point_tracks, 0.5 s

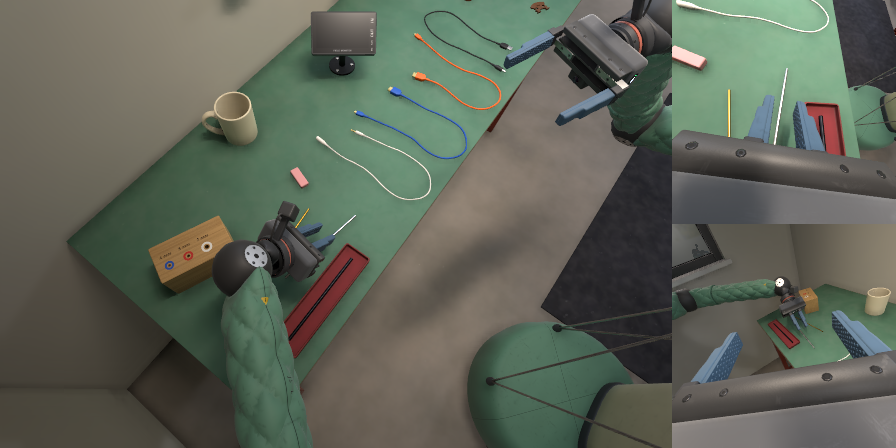R 291 -197 542, -89 46 -1, -43 -82 39, 110. L -27 20 736, 55 -23 81, 69 66 -28, 25. Camera 737, 1 -41 -91
0: (611.5, 47.5, 0.543)
1: (568.2, 117.5, 0.517)
2: (510.4, 56.3, 0.567)
10: (280.4, 251.2, 0.639)
11: (329.2, 241.3, 0.729)
12: (313.4, 225.9, 0.742)

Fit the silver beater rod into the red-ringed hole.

0: (611.4, 47.6, 0.544)
1: (568.3, 117.5, 0.517)
2: (510.4, 56.2, 0.567)
10: (281.6, 256.4, 0.661)
11: (329.3, 245.2, 0.750)
12: (313.9, 230.2, 0.763)
